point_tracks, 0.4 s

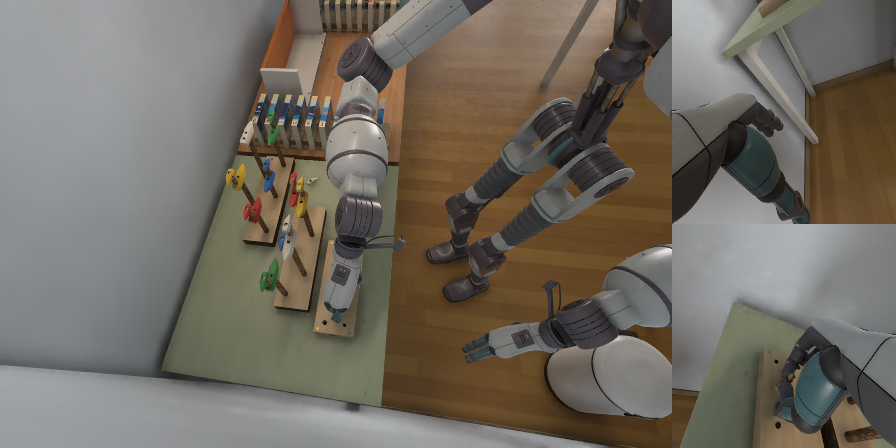R 22 197 824, 6 51 86, -47 77 -43, 0, tips 24 42 133, 28 69 135, 9 54 82. L 425 325 896, 8 46 89, 96 -28 6, 119, tips 21 14 152, 30 -130 154, 6 -130 154. Base. Camera 1627, -8 -46 -89
0: (342.2, 285.3, 0.722)
1: (345.8, 298.8, 0.829)
2: (342.1, 305.8, 0.820)
3: (0.024, 0.042, 0.133)
4: (0.028, 0.069, 0.135)
5: (0.009, 0.054, 0.082)
10: (509.7, 336.3, 0.790)
11: (516.1, 335.4, 0.900)
12: (468.4, 351.0, 0.892)
13: (0.021, 0.014, 0.152)
14: (0.030, -0.130, 0.154)
15: (0.006, -0.130, 0.154)
base: (0.000, 0.000, 0.000)

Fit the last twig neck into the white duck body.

0: (339.8, 273.4, 0.650)
1: (344.2, 289.9, 0.757)
2: (340.1, 297.5, 0.748)
3: (0.024, 0.047, 0.131)
4: (0.028, 0.065, 0.133)
5: (0.009, 0.056, 0.079)
10: (509.8, 336.3, 0.790)
11: (516.1, 335.3, 0.900)
12: (468.4, 350.9, 0.892)
13: (0.021, 0.013, 0.152)
